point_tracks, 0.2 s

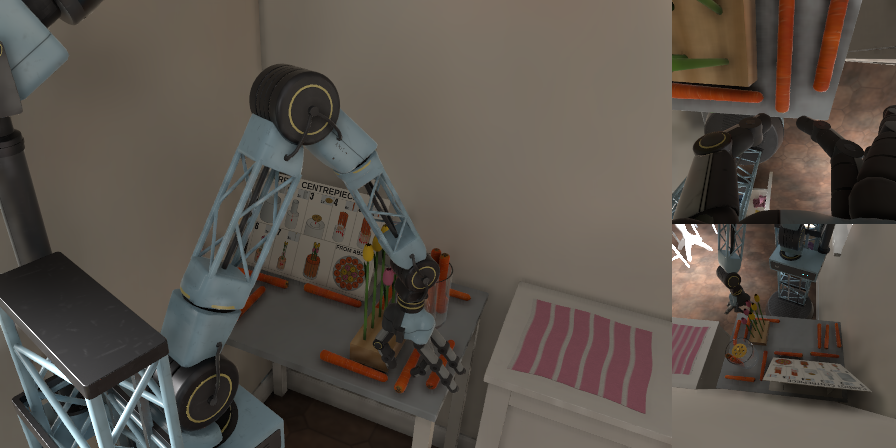R 158 328 1369, -2 86 51, 91 23 -35, 33, tips 0 -29 176, 30 125 157, 0 27 178, -30 125 157. Base. Camera 1806, 2 -86 -51
0: (407.2, 324.1, 1.309)
1: (392.0, 360.4, 1.379)
2: (413.6, 367.6, 1.360)
3: (0.000, -0.029, 0.176)
4: (0.030, 0.125, 0.157)
5: (0.000, 0.027, 0.178)
6: (-0.030, 0.125, 0.157)
base: (0.000, 0.000, 0.000)

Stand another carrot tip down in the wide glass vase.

0: (406.6, 328.6, 1.315)
1: (391.8, 364.4, 1.386)
2: (413.3, 371.4, 1.367)
5: (0.000, 0.028, 0.178)
6: (-0.030, 0.124, 0.158)
